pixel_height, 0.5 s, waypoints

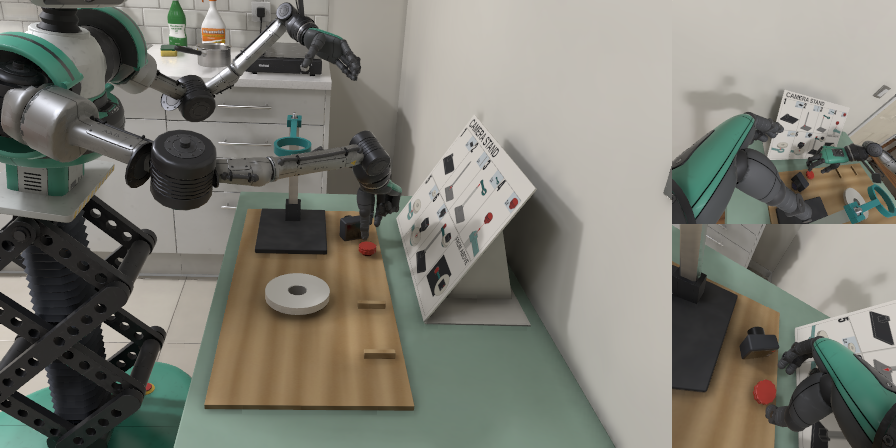R 94 548 1113, 0 100 0, 31 0 95, 51, tips 15 14 125, 24 79 125, 7 79 125, -10 41 66, -22 39 59. L 1 292 1431, 1 46 -89, -100 -5 -3, 96, tips 15 12 123, 21 -106 124, 4 -106 125, -13 -107 122, -28 -104 102. Base. Camera 622, 2 44 90, 100 -5 0

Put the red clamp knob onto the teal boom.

R367240040501500500486t500508500i500493500m500493500r500500500l500500499 L330065330 B500500500
